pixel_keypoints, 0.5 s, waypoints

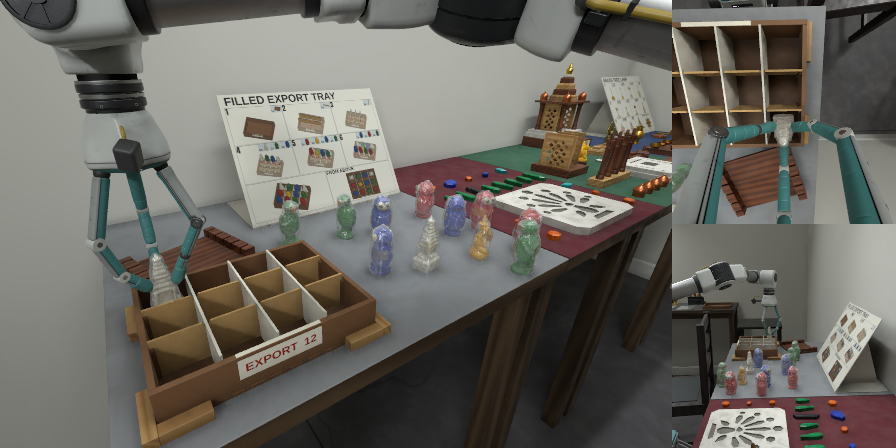R -226 66 444, 2 91 41, -100 2 -2, 23, tips 0 -19 200, 15 9 200, -14 8 199. Base. Camera 320, -1 -91 -41

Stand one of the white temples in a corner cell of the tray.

R304454511345584511308585509t500499500i501501500m498501500 B500500500
